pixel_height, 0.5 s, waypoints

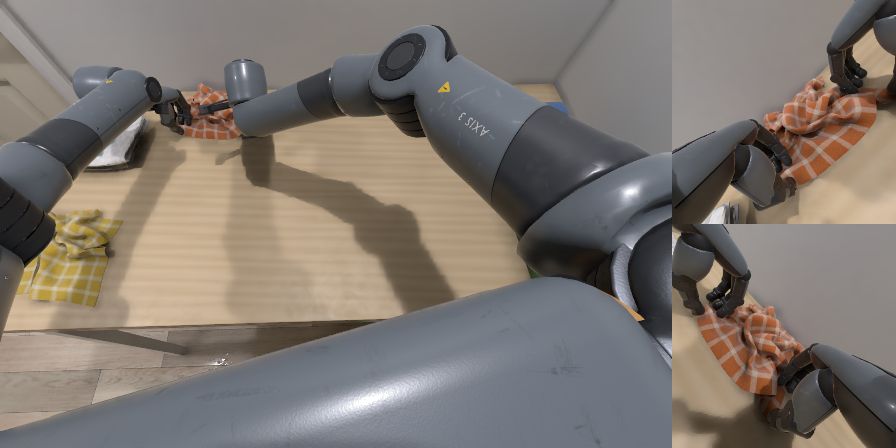R -209 576 582, 0 100 0, -27 0 96, 32, tips 17 22 124, 26 71 125, 6 71 125, -15 72 121. L -391 577 580, 0 100 1, -15 1 -99, 15, tips 17 -33 122, 25 -64 124, 6 -65 124, -14 -61 121. Base. Camera 593, 0 89 46, 100 0 0

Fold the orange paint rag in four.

R253125012500500500501t499500499i500499500m500500500r500497500 L182126010500500500485t502477493i499514496m500509498r500502500 B500500500
